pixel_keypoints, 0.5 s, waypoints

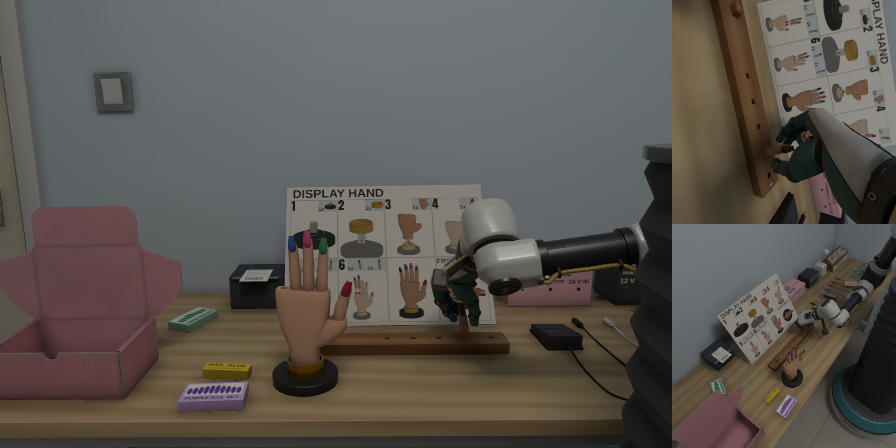R 226 162 886, 38 83 41, -56 -14 81, 24, tips 15 27 125, 24 66 125, 7 66 126, -10 40 66, -21 39 59. Base. Camera 387, -2 -98 -18

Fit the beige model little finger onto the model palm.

R604556493635644491614632496t500500500i500500500m500500500r500500500l500500500 B500500500
